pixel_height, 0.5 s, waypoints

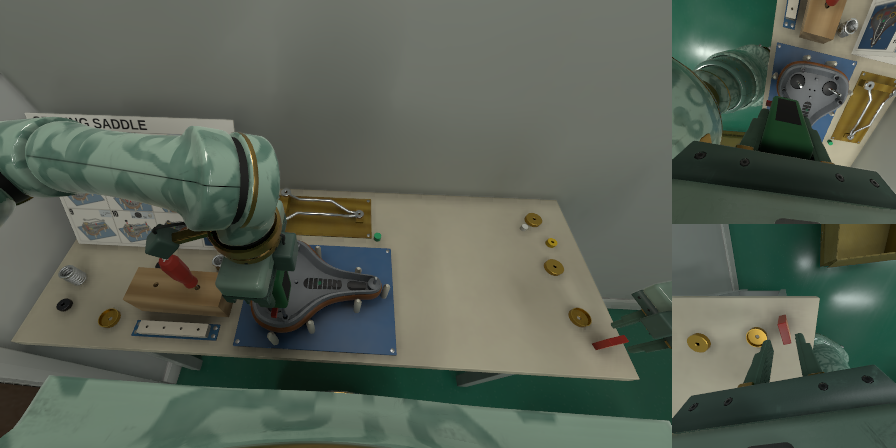R 529 549 126, 0 100 0, 17 0 -98, 32. L -92 383 159, -2 100 0, 8 0 100, 42. Base. Camera 616, 0 83 56, 100 0 0

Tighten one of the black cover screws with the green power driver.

R628334067 L270284225500500500490 B500500500
